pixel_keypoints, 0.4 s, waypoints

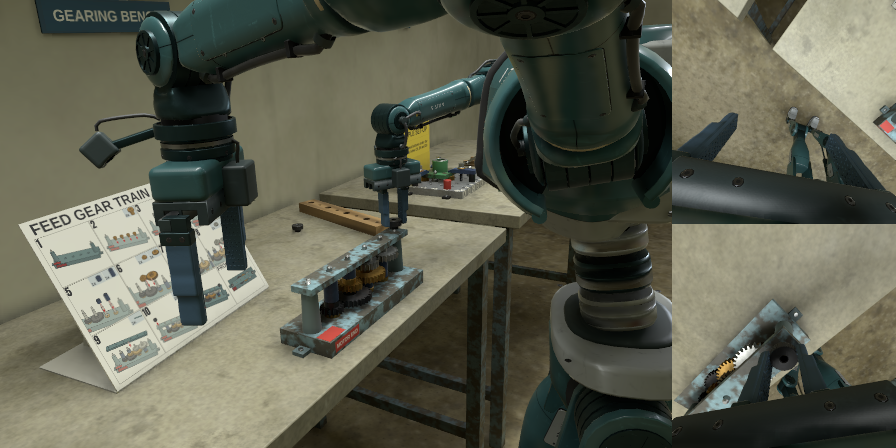R 122 -11 1159, 7 95 30, 90 -19 39, 31. L -112 55 518, 6 95 30, 13 -31 94, 110. Base. Camera 492, -6 -95 -30

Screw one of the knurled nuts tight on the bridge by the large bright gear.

R554409501552493508561492493 L364397500 B500500500
